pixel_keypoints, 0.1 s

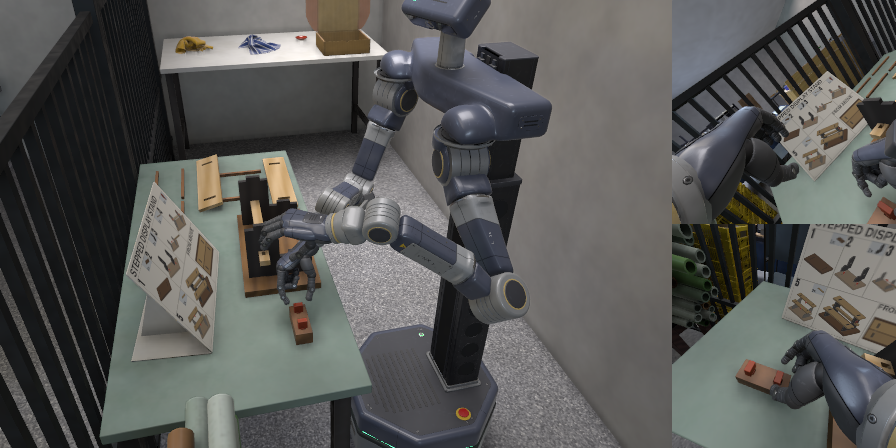R -92 175 1271, 11 99 10, -97 13 -19, 23, tips 15 21 124, 15 73 126, 6 43 75, -10 40 66, -21 39 60. L -112 49 1104, -52 62 59, 81 58 11, 44, tips 15 -17 124, 21 -76 125, 4 -76 125, -13 -77 121, -28 -79 109. Base. Camera 916, 0 -84 -55

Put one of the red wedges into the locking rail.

R455542507471612507450618507t500500500i500500499m500500500r500500499l500500501 L474479500459548500432519500t500500500i500500500m500500500l500500500 B500500500
